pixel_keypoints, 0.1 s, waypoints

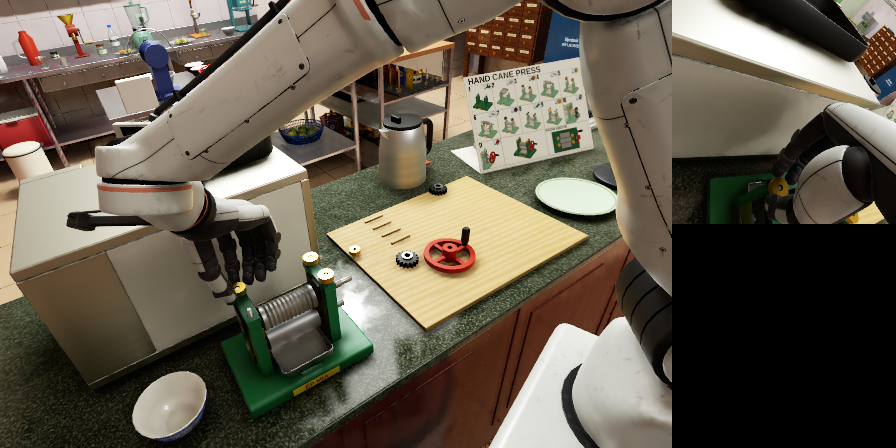R -167 97 662, 13 84 53, 10 -55 83, 23, tips 22 44 177, 30 88 178, 6 90 178, -18 89 173, -39 91 155. Base. Camera 626, -9 -82 -56

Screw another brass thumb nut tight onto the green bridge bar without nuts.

R376495500395595512400579489t500500500i500496500m500492500r500494500l500494500 B500500500
